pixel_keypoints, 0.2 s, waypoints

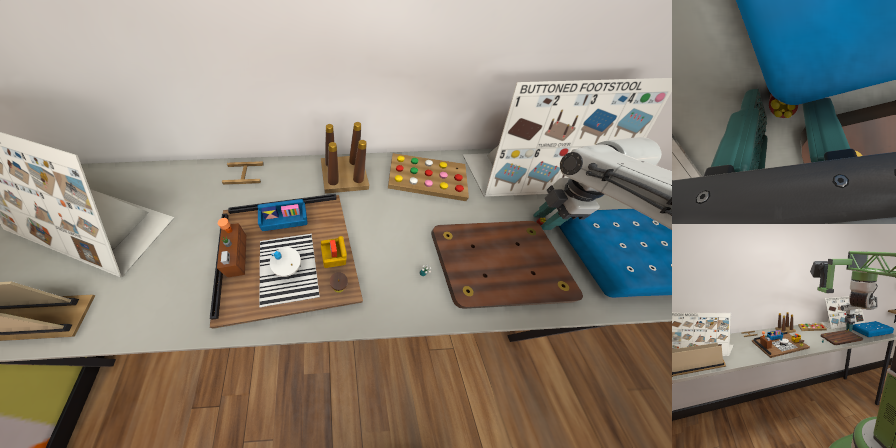R 588 -11 653, 7 54 84, -5 84 -54, 31. Base. Head -3 57. Camera 559, 0 -54 -84

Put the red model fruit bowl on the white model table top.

R740451500703484493709500506 B500500500
